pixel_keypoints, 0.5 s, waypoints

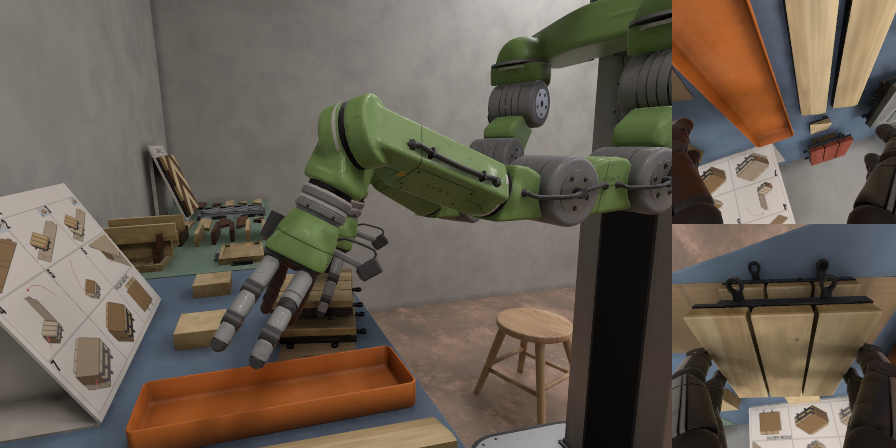R -38 117 749, -34 92 20, -3 20 -98, 126, tips 18 -77 144, 18 79 143, -18 77 145, -18 -76 146. L -86 126 464, -44 90 -3, -4 -5 -100, 126, tips 18 98 129, 18 -99 131, -18 -99 131, -18 98 131. Base. Camera 1125, -4 -98 -19

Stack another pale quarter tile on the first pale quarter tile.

R503505491481579487476620492t500515505i500479507m500466508r500537508 L468521502404691508434648497t500500500i500499499m500501500r500501500 B500500500
